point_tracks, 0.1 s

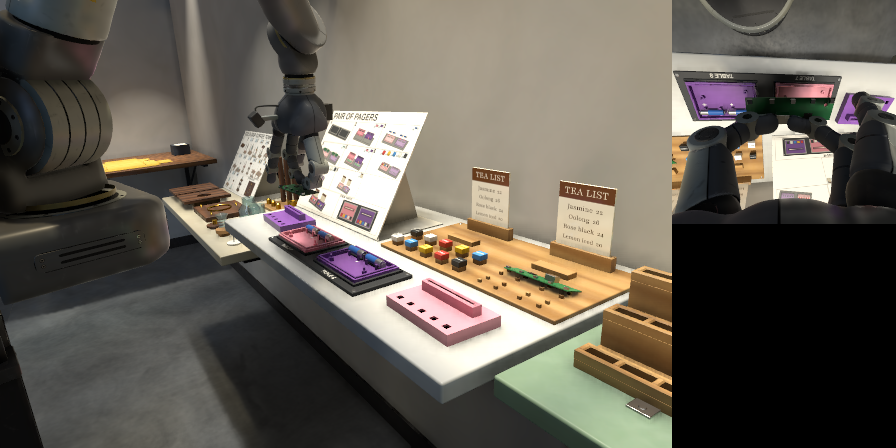R -63 -79 914, 2 92 39, -49 -33 81, 10, tips 0 -19 158, 30 97 176, 0 14 161, -30 108 170. Base. Camera 327, -7 -96 -29
0: (300.2, 122.1, 0.868)
1: (306.4, 185.2, 0.902)
2: (299.7, 181.3, 0.926)
3: (0.000, -0.019, 0.158)
4: (0.030, 0.097, 0.176)
5: (0.000, 0.014, 0.161)
6: (-0.030, 0.108, 0.170)
base: (0.000, 0.000, 0.000)

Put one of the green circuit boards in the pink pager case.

0: (297.7, 138.6, 0.906)
1: (302.1, 197.7, 0.945)
2: (297.9, 195.0, 0.961)
3: (0.000, -0.013, 0.155)
4: (0.030, 0.096, 0.176)
5: (0.000, 0.004, 0.156)
6: (-0.030, 0.108, 0.171)
